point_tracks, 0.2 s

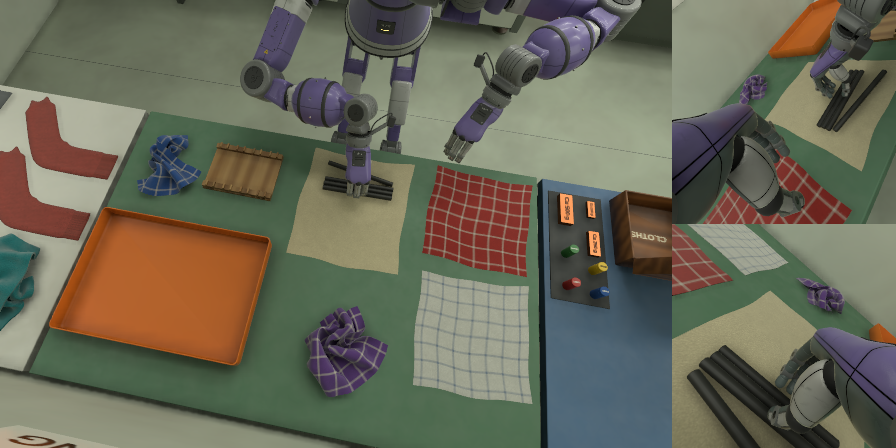R 68 -108 1060, -2 38 93, -3 93 -38, 23, tips 15 27 124, 21 65 125, 4 66 125, -13 66 122. L 309 -202 962, -1 38 92, 65 -70 30, 45, tips 15 -17 124, 21 -77 126, 4 -77 125, -12 -78 122. Base. Camera 971, 2 -38 -93
0: (363.1, 162.2, 0.949)
1: (359.1, 177.9, 1.068)
2: (359.0, 191.6, 1.052)
3: (0.015, 0.027, 0.124)
4: (0.021, 0.065, 0.125)
5: (0.004, 0.066, 0.125)
6: (-0.013, 0.066, 0.122)
10: (472.4, 113.5, 0.851)
11: (462.9, 136.1, 0.971)
12: (448.7, 152.2, 0.952)
13: (0.015, -0.017, 0.124)
14: (0.021, -0.077, 0.126)
15: (0.004, -0.077, 0.125)
16: (-0.012, -0.078, 0.122)
base: (0.000, 0.000, 0.000)

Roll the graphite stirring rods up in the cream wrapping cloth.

0: (363.5, 159.7, 0.938)
1: (359.5, 175.9, 1.057)
2: (359.4, 189.5, 1.041)
3: (0.014, 0.027, 0.124)
10: (472.3, 113.5, 0.850)
11: (462.8, 136.0, 0.971)
12: (448.7, 152.1, 0.952)
14: (0.021, -0.076, 0.126)
15: (0.004, -0.076, 0.125)
